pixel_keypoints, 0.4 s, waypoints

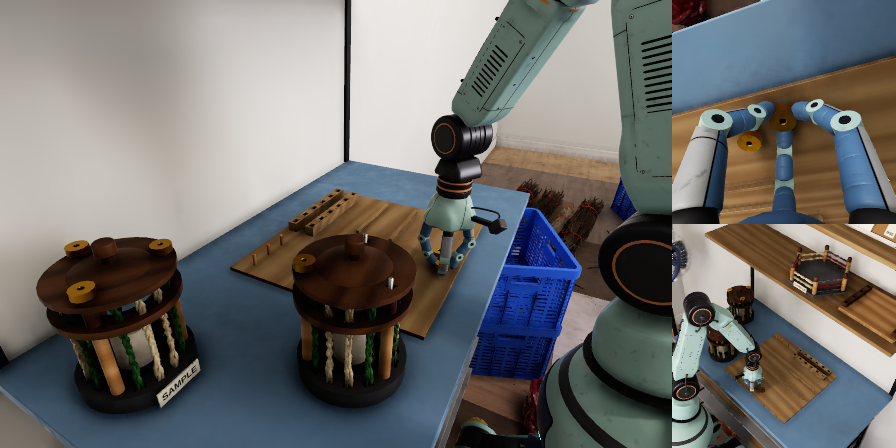R 206 77 783, 0 89 46, -97 12 -23, 20, tips 0 -19 146, 15 9 146, -15 10 146. Base. Camera 1258, 0 -88 -47

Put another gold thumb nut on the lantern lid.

R614449458611536461600540461t500520489i476486484m523485483 B500500500
